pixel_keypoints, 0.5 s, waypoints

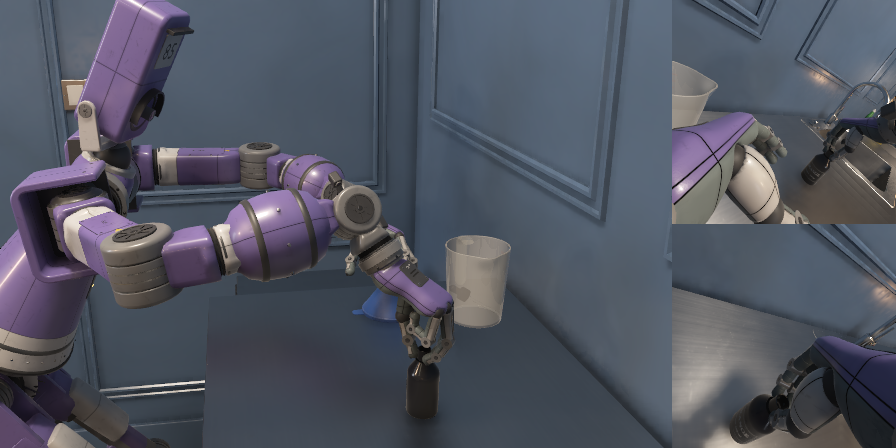R 125 181 1011, 1 95 30, 89 13 -44, 10, tips 15 33 125, 24 60 125, 6 56 125, -10 42 56. L 68 81 1220, -24 69 -68, -96 -7 26, 70, tips 15 -4 125, 21 -89 125, 4 -89 125, -12 -90 122. Camera 585, -1 -95 -30

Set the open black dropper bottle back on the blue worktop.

R589575501579690499592693504t500511496i498495499m500495497r500501500 L551497500t500500500i500499500m500500500r500500500
